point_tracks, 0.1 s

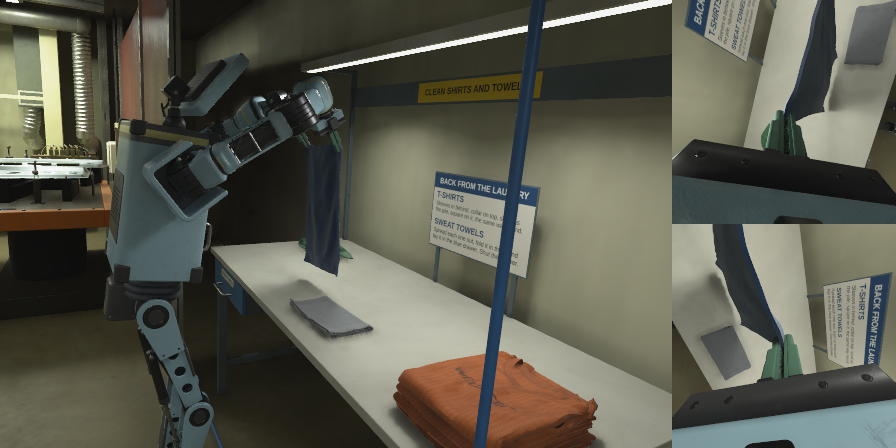R 7 -268 1619, 36 81 47, 78 -54 33, 3. L -117 -314 1831, 54 83 8, -78 54 -33, 3. Base. Camera 1404, 6 -98 -20
0: (324.5, 115.3, 1.563)
1: (334.5, 148.2, 1.616)
2: (339.6, 145.1, 1.623)
10: (288.8, 118.2, 1.822)
11: (303.2, 145.3, 1.828)
12: (307.8, 142.6, 1.835)
base: (0.000, 0.000, 0.000)

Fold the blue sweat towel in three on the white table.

0: (324.4, 115.2, 1.563)
1: (334.7, 148.0, 1.616)
2: (339.2, 145.2, 1.623)
10: (288.7, 118.2, 1.822)
11: (303.4, 145.2, 1.828)
12: (307.4, 142.7, 1.835)
